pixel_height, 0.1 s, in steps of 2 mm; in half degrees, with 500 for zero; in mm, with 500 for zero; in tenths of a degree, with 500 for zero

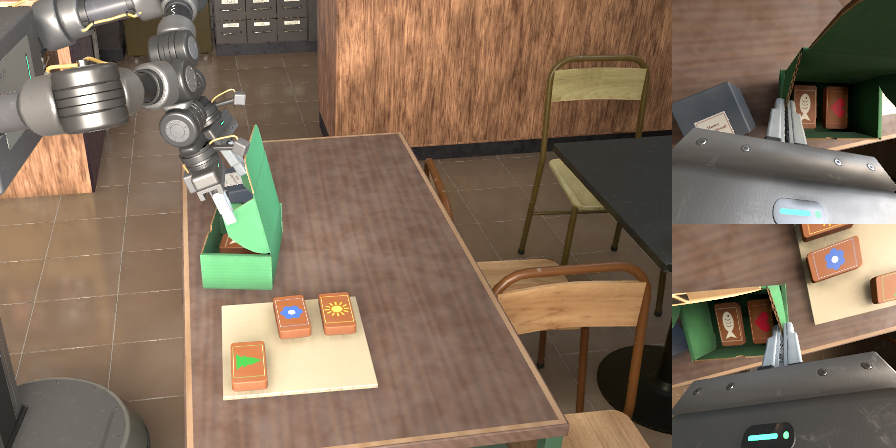R -202 797 1395, 34 94 0, 9 -3 -100, 2. L -198 800 1608, 52 85 -8, -21 3 -98, 2. Base. Camera 1824, 0 50 86, 100 0 0

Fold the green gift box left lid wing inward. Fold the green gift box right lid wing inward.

R226216511503514491501 L237172509496486491501 B500500500
